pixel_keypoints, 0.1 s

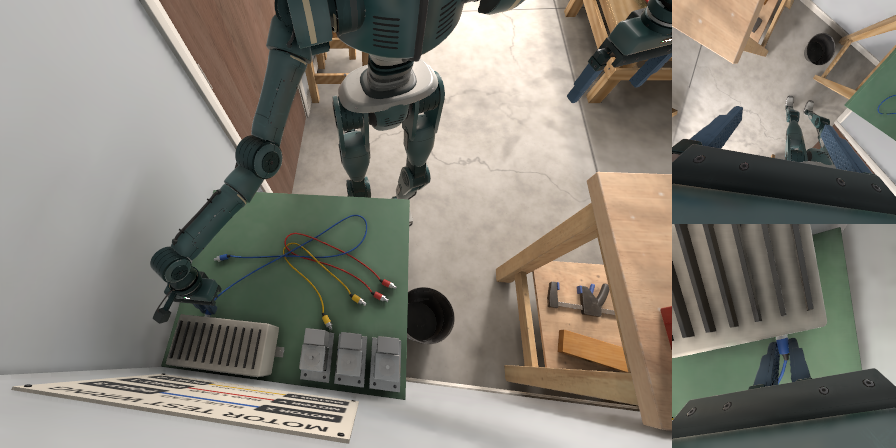R -334 221 807, 6 65 76, -99 -6 13, 15. L 497 -252 565, 10 39 91, -97 24 0, 110. Base. Camera 838, -10 -39 -91

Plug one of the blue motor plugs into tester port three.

R353589499377623500369622498 L825196500 B500500500
